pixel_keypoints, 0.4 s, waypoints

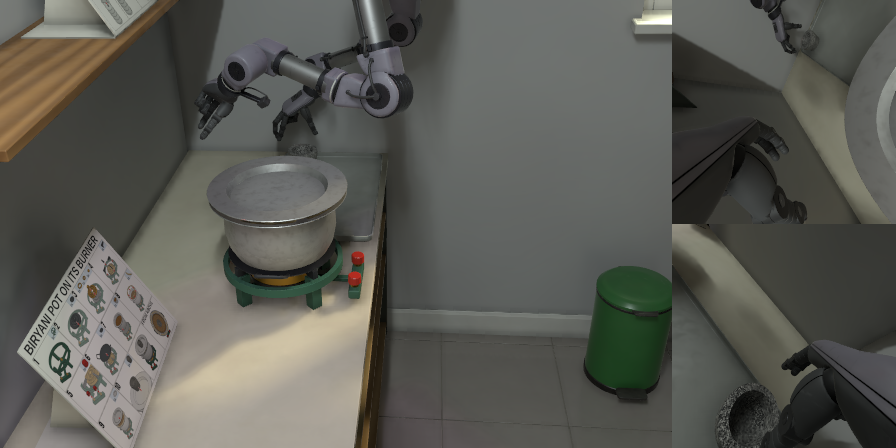R -124 -283 2465, 3 82 57, -98 13 -14, 96, tips 15 -12 123, 26 103 125, 5 106 125, -11 40 66, -27 38 59. L -309 -222 1858, -58 79 23, 12 35 -93, 64, tips 15 -7 124, 24 -86 125, 5 -86 125, -11 -40 66, -27 -38 59. Base. Camera 1122, -4 -86 -51

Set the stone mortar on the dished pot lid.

R457313499478362499442368499t500500500i500502500m500500500r500500500l500500500 L397297499369366497370352501t500500500i500500500m500499500r500500500l500500499 B503498494
